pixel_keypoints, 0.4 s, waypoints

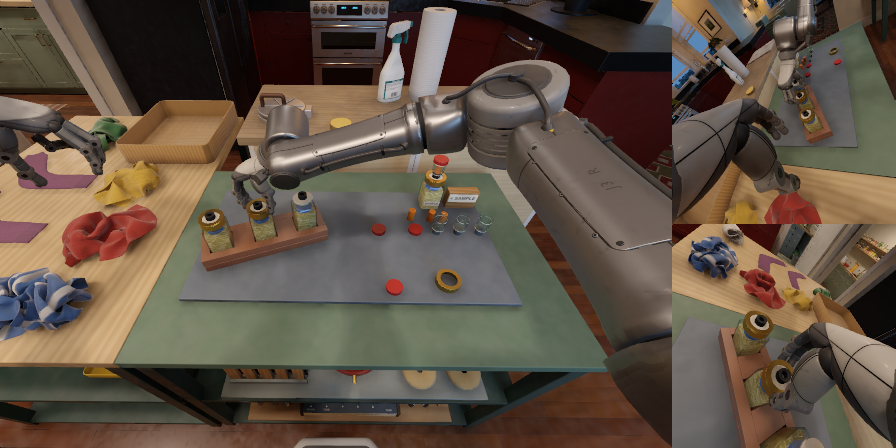R -189 -45 673, 1 70 71, -89 -32 33, 50, tips 13 17 134, 25 83 136, 6 84 135, -11 44 63. L -477 -91 495, 0 69 72, -85 39 -37, 67, tips 12 -9 134, 25 -93 136, 7 -93 135, -11 -43 71. Base. Head 0 46. Camera 600, 0 -70 -72

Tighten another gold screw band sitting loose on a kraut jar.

R411409500424483492420461511t502528494i498486498m500485496r500501497 L177322500201435498263410502t500500500i500499500m499499500r500499500 B500500500
